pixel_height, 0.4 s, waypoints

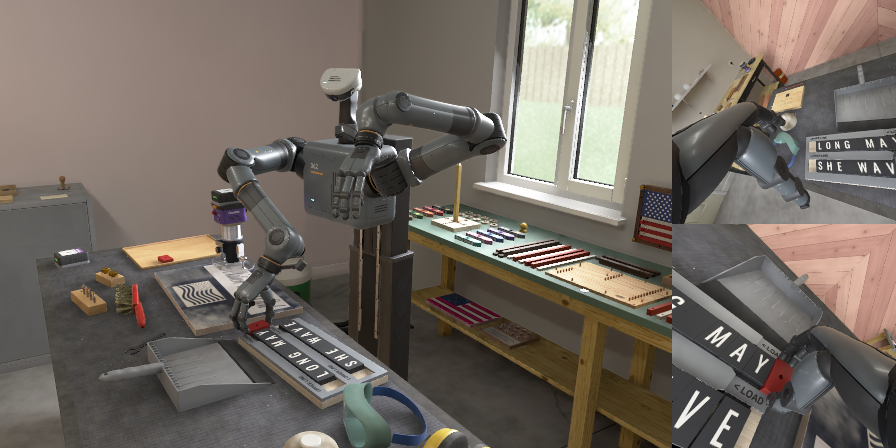R -200 631 1337, 4 100 3, -80 5 -60, 52, tips 17 12 124, 27 80 125, 6 80 125, -14 43 57. L 35 300 1236, 0 100 -1, 38 1 93, 96, tips 17 13 122, 29 -106 123, 6 -107 125, -18 -107 121. Base. Camera 674, 0 27 96, 100 -1 0

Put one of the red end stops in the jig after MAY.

R256324040495500506486t501514499i499493499m500493499r500500500 L350205374500501500500 B500500500
